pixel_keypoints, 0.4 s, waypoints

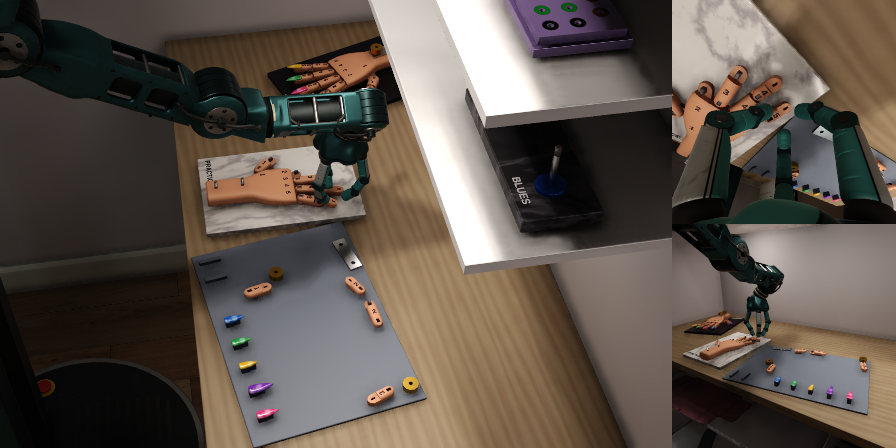R -5 -62 1914, -13 74 65, 39 65 -66, 31, tips 0 -24 152, 20 12 153, -21 12 153. Base. Camera 1389, 0 -70 -72

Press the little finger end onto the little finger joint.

R506381505493445504503468506t500501500i500499500m500500500 B500500500
